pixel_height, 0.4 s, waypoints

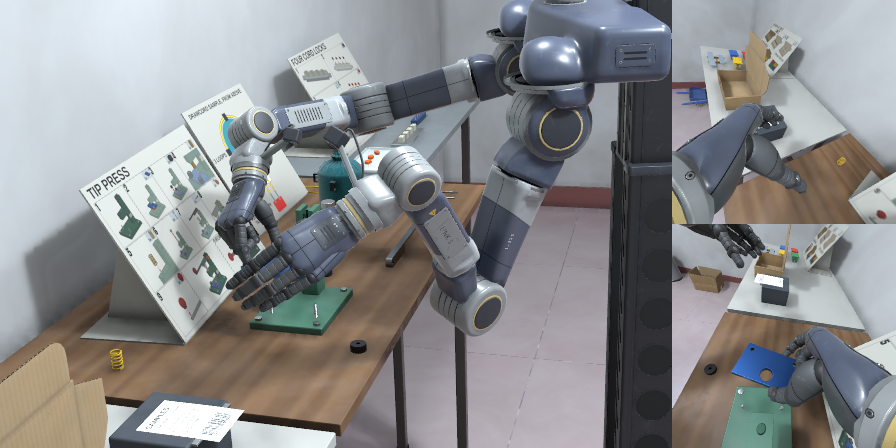R -149 586 1500, 34 91 -24, -57 0 -82, 36, tips 15 12 124, 15 80 125, 7 45 63, -10 43 56, -22 41 50. L -133 503 1253, -69 61 39, 49 0 87, 96, tips 15 12 123, 21 -106 124, 4 -106 125, -13 -107 122, -28 -104 102. Base. Camera 714, -2 33 94, 100 6 0

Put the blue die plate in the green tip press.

R266298061501470500485t502523496i502477496m500499501r500500500l500500500 L260270211 B500500500
